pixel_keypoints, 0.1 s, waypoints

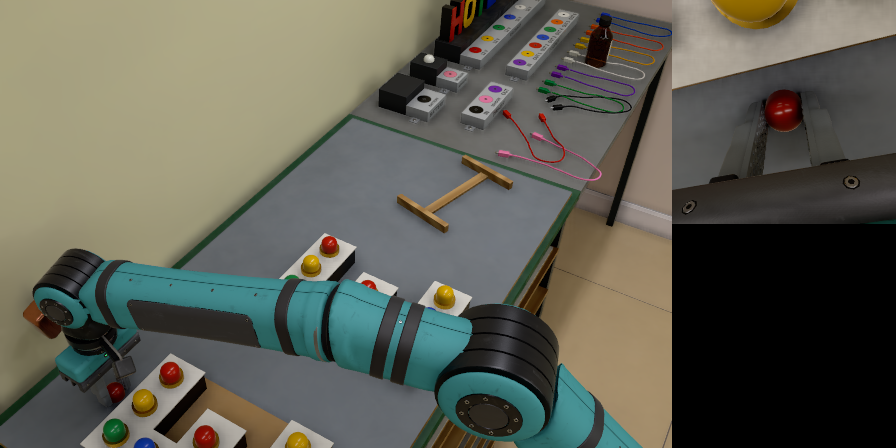R -339 253 1082, 2 75 66, -54 56 -63, 28. Camera 927, -2 -75 -66

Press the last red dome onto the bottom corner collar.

R262618453290690453273713460
